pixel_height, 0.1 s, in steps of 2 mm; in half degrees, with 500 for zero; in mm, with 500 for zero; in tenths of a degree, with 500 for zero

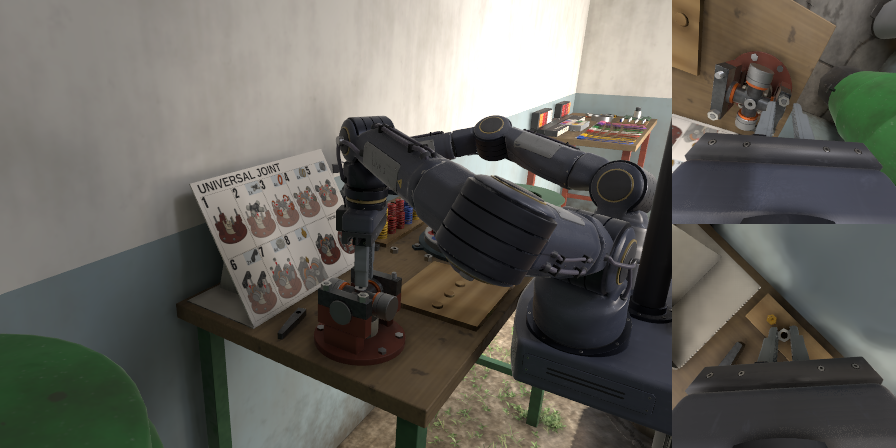R 2 497 1376, -51 85 -13, -25 0 97, 17. L 49 363 772, 0 100 0, -29 0 -96, 24. Base. Camera 1375, 0 34 94, 100 -1 0

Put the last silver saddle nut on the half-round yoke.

R335226439500500500483 L363274506 B500500500
